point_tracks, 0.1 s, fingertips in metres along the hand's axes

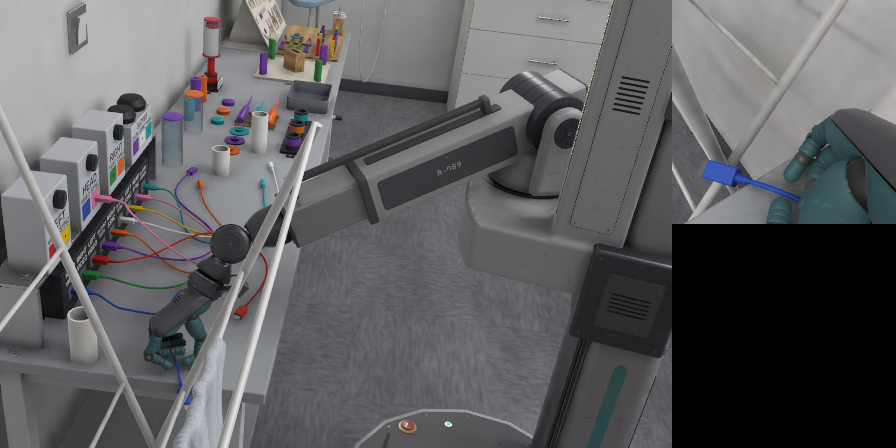R -267 245 1306, 2 97 22, -90 12 -41, 3, tips 18 32 104, 18 63 105, 7 37 86, -8 31 78, -18 32 70. Base. Camera 874, 10 -87 -48
0: (171.1, 300.8, 1.280)
1: (182.8, 367.4, 1.311)
2: (169.5, 370.0, 1.301)
3 thumb: (0.018, 0.032, 0.104)
4 index: (0.018, 0.063, 0.105)
5 middle: (0.007, 0.037, 0.086)
6 ring: (-0.008, 0.031, 0.078)
7 little: (-0.018, 0.032, 0.070)
base: (0.000, 0.000, 0.000)

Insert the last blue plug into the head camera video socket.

0: (170.7, 304.8, 1.284)
1: (182.6, 371.1, 1.315)
2: (169.2, 373.8, 1.306)
4 index: (0.018, 0.064, 0.105)
7 little: (-0.018, 0.033, 0.071)
